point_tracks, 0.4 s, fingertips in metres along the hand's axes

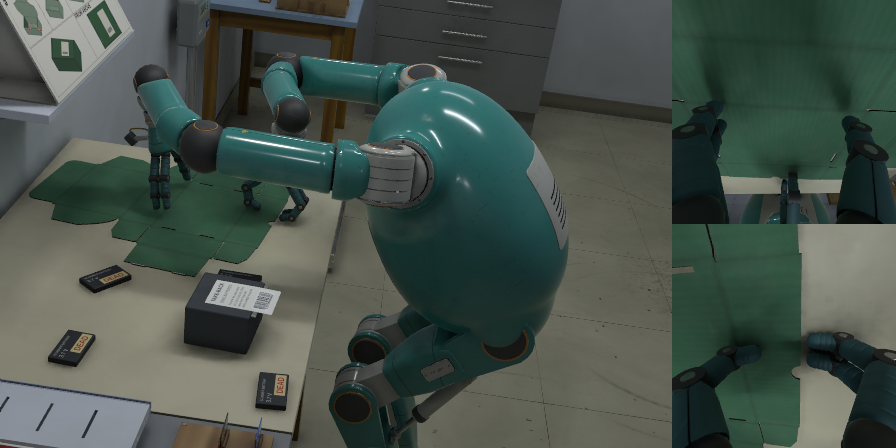R -141 -20 2095, -23 85 47, 95 30 -10, 44, tips 0 -31 130, 12 30 130, -12 30 130. L -344 -77 2090, 12 90 42, 22 -43 87, 126, tips 0 75 145, 12 -74 147, -12 -74 147. Base. Camera 972, 11 -88 -46
0: (280.2, 164.1, 2.038)
1: (254.8, 209.0, 2.098)
2: (283.3, 218.2, 2.092)
3 thumb: (0.000, -0.031, 0.130)
4 index: (0.012, 0.030, 0.130)
5 middle: (-0.012, 0.030, 0.130)
10: (161.9, 133.9, 2.040)
11: (185.2, 173.5, 2.153)
12: (160.2, 201.2, 2.026)
13 thumb: (0.000, 0.075, 0.145)
14 index: (0.012, -0.074, 0.147)
15 middle: (-0.012, -0.074, 0.147)
base: (0.000, 0.000, 0.000)

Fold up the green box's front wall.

0: (279.6, 164.9, 2.039)
1: (254.0, 209.7, 2.099)
2: (282.7, 219.0, 2.093)
4 index: (0.012, 0.031, 0.131)
5 middle: (-0.012, 0.031, 0.131)
10: (145.7, 142.2, 2.055)
11: (174.6, 180.7, 2.165)
12: (149.4, 208.5, 2.037)
